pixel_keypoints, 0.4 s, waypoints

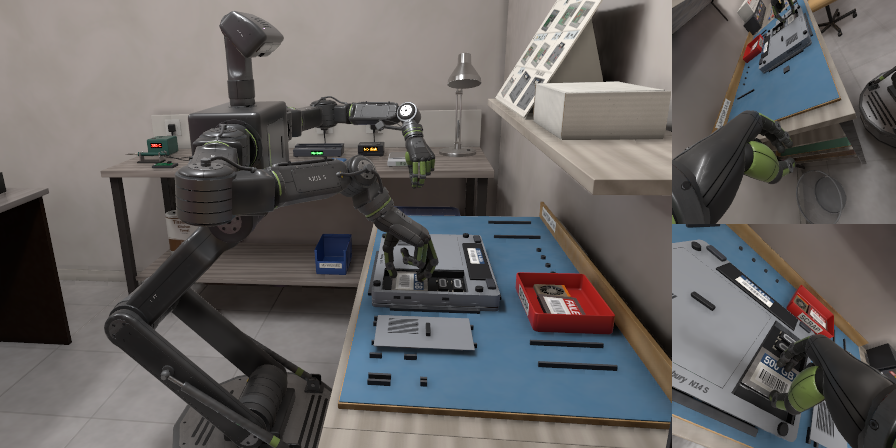R 142 96 1075, 1 95 30, 99 4 -14, 37, tips 15 19 124, 24 70 126, 6 72 126, -10 40 66, -21 39 60. L 245 -128 1687, 3 95 31, -21 -30 93, 14, tips 15 -32 124, 24 -62 125, 6 -61 125, -10 -40 66, -21 -39 60. Base. Camera 485, -3 -95 -31

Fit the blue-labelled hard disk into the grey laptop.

R573484500559570499582572501t501511498i499494499m500493498l500500499 L578380500576435502580440497t500500500i500499500m500500500r500500499l500500500 B500500500
